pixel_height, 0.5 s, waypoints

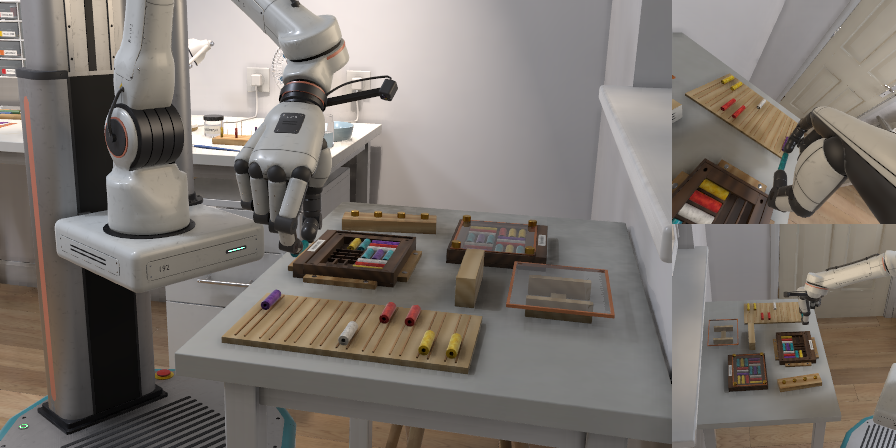R -45 318 1018, 0 100 -1, -27 -1 -96, 20, tips 24 37 155, 24 95 157, 9 63 90, -14 59 80, -31 59 73. Base. Camera 377, 0 27 96, 100 -1 0

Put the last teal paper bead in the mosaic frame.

R331225057502500500486t501507498i501494498m500501500r500502500l500501499 B500500500
